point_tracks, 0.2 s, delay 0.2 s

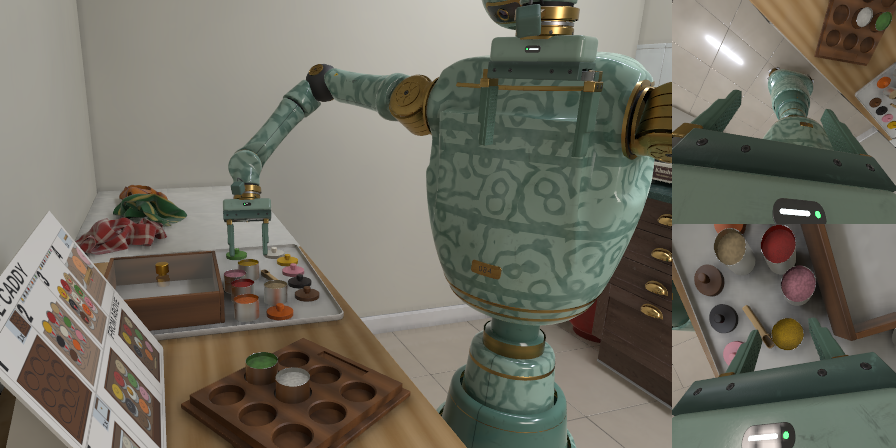R -205 63 1234, 6 98 -16, -99 3 -16, 65. L 240 -103 649, -2 96 28, -70 -22 68, 110. Base. Camera 1296, 2 -96 -27
0: (246.1, 199.8, 1.253)
1: (265.9, 249.0, 1.241)
2: (229.2, 250.5, 1.227)
10: (542.5, 36.8, 0.615)
11: (482.4, 134.3, 0.693)
12: (583.3, 145.8, 0.606)
base: (0.000, 0.000, 0.000)

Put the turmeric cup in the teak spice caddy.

0: (246.1, 201.9, 1.256)
1: (265.8, 251.0, 1.244)
2: (229.2, 252.5, 1.230)
10: (542.5, 36.9, 0.615)
11: (482.4, 134.3, 0.693)
12: (583.3, 145.9, 0.605)
